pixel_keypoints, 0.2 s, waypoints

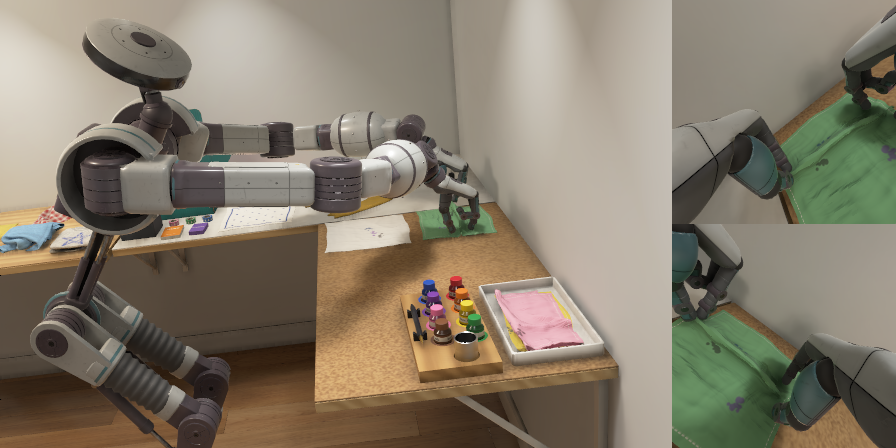R 364 4 1979, 13 93 36, 98 -16 7, 19, tips 21 31 153, 22 87 155, 9 54 93. L 374 -87 2161, 13 93 34, -98 8 17, 0, tips 21 -42 153, 26 -59 153, 9 -56 78. Base. Camera 759, -13 -93 -34

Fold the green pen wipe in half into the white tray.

R621444501619504501629501501t500500500i500500500m500500500 L613404500t502485496i502512496m500501500 B500500500
